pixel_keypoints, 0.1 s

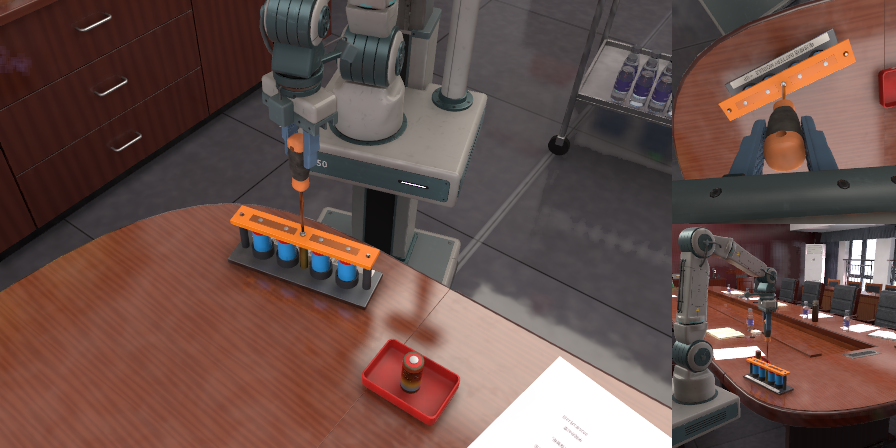R -53 -108 1025, -1 70 71, 70 51 -50, 32. Camera 1682, 0 -71 -71

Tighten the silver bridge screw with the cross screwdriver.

R462291501451388492478395509
